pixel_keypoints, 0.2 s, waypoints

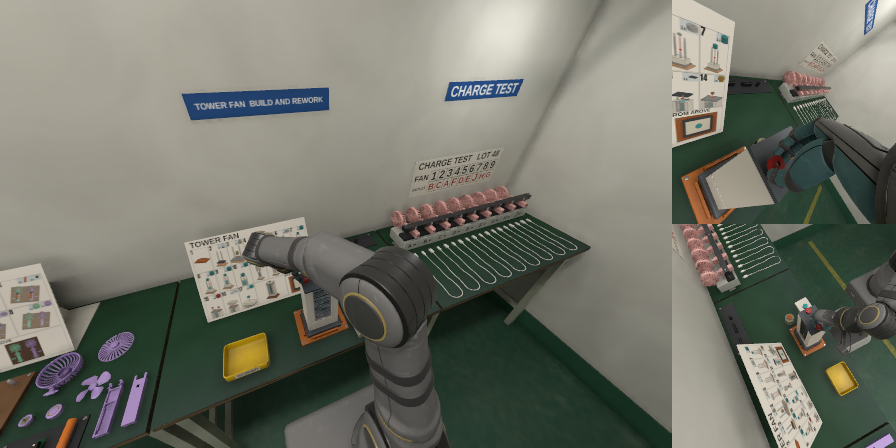R -90 157 656, -1 80 60, 75 -39 53, 14, tips 12 25 104, 20 52 105, 6 52 105. Base. Camera 776, 0 -80 -60

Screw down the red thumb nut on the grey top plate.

R465533500465579512472578487t502514496i500495499m500493497 B500500500
